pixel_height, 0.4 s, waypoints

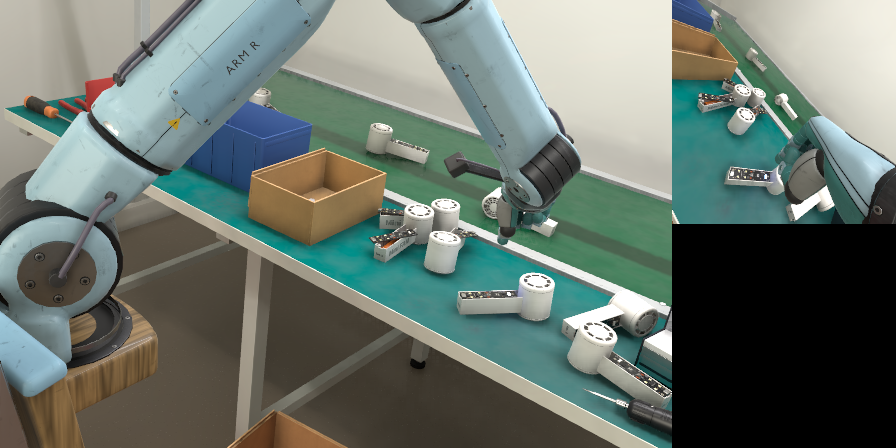R 307 490 1032, 5 97 23, 24 -23 94, 0, tips 21 44 80, 17 48 124, 6 44 74, -10 40 66, -22 39 60. Camera 628, 5 43 90, 99 -11 0

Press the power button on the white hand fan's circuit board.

R502251109501500500500t501501501i499500501m500500500r500500500l500500500
